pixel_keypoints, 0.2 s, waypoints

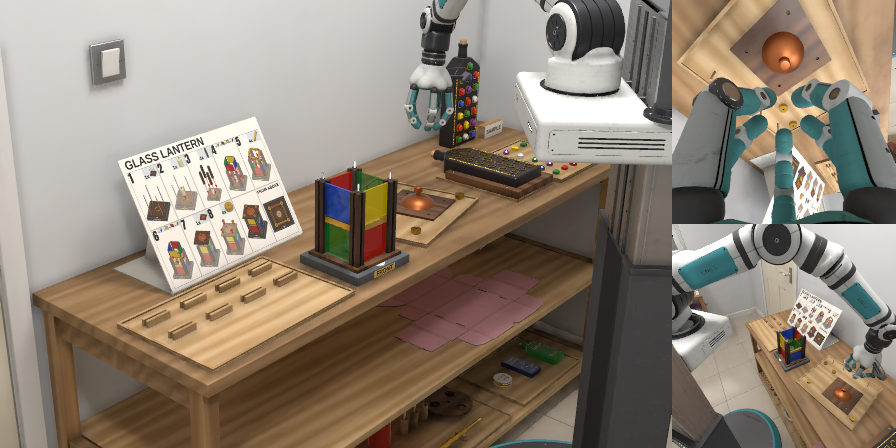R 224 -251 2552, -9 95 28, -49 21 -85, 33, tips 0 -25 147, 24 -8 146, 15 20 146, -14 19 146, -24 -8 147. Base. Camera 988, 1 -92 -39

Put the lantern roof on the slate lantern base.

R590307501590374504581381504t500500500i500500500m500500500r500500500l500500500 B500500500
